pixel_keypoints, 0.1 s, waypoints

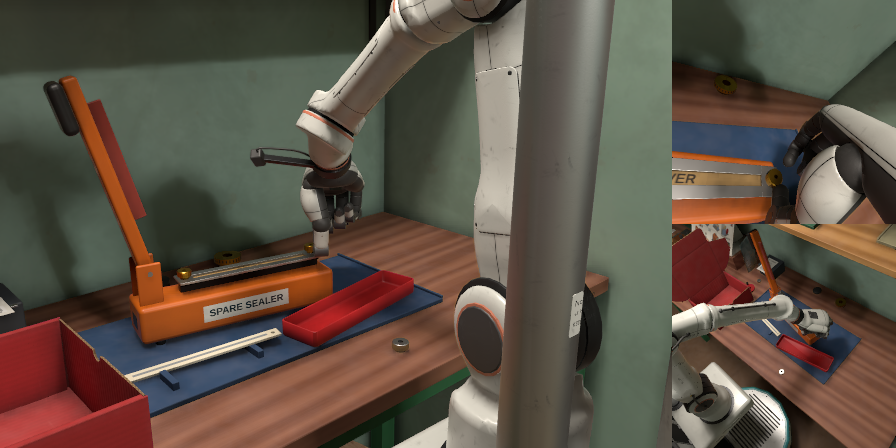R -29 47 1202, 1 94 34, -3 -33 94, 15, tips 23 40 155, 25 91 156, 9 61 106, -14 57 94, -30 55 85. Camera 507, -1 -95 -30

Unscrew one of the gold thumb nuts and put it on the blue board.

R484441504485540506485531502t500504499i500499500m500500499r500500499l501500500
